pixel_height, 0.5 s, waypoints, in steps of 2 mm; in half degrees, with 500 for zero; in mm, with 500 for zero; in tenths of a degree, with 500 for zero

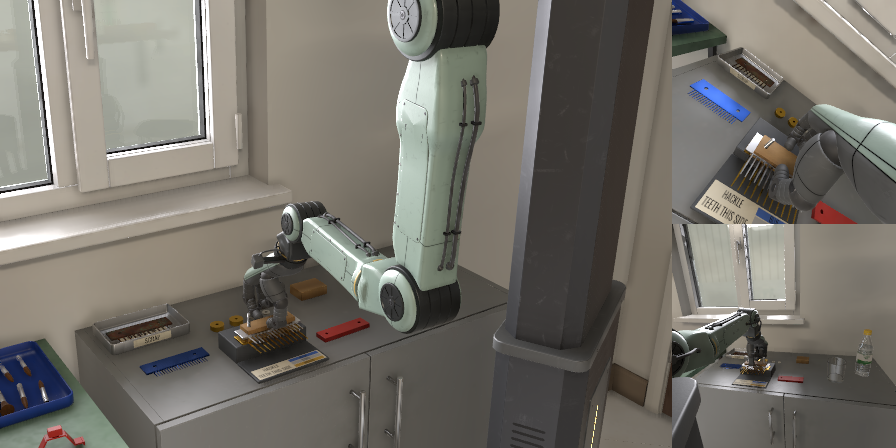R -123 794 1477, 4 99 -12, -58 12 80, 14, tips 22 33 129, 23 79 131, 8 54 75, -14 52 67. Base. Camera 1653, 1 36 93, 100 -2 0

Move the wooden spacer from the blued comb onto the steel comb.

R265324429500500500505t500496500i499505500m500500501r500500501 B500500500
